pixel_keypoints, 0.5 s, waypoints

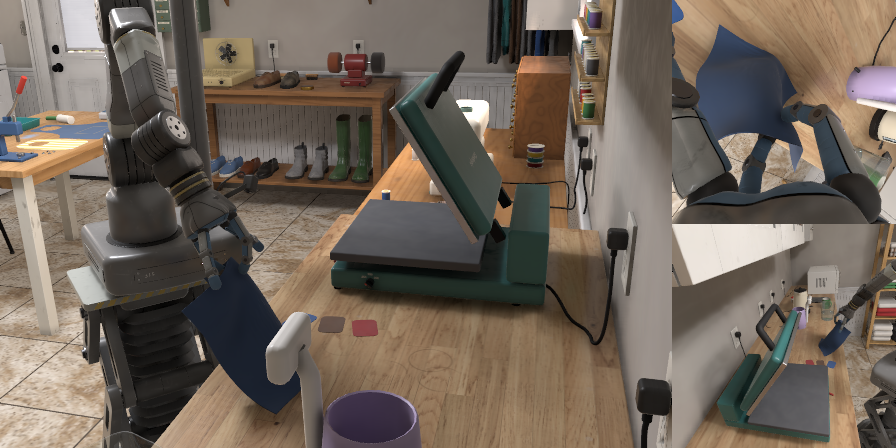R -145 69 1089, 51 86 3, -28 19 -94, 126, tips 0 -98 105, 5 0 120, 0 81 119, -9 0 123. Camera 605, -3 -94 -34

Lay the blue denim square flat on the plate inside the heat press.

R391420495431518505420537499t500499499i490500494m500500500r509500496
